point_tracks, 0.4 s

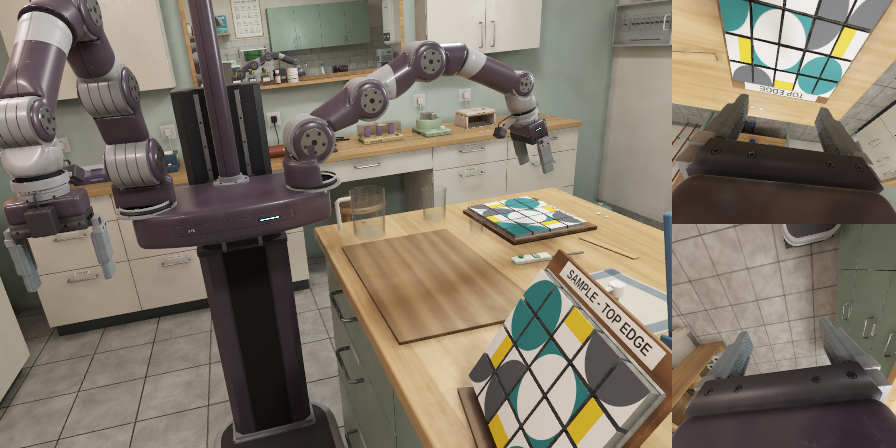R -392 75 704, 9 93 36, 97 -16 18, 94. L 539 -164 1284, 37 84 39, -24 -32 92, 94. Base. Camera 515, -9 -93 -35
0: (45.2, 196.8, 0.661)
1: (28.3, 280.9, 0.693)
2: (110.7, 266.7, 0.714)
10: (524.9, 121.2, 1.236)
11: (521.7, 158.1, 1.336)
12: (548.1, 166.8, 1.231)
base: (0.000, 0.000, 0.000)

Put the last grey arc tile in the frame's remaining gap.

done
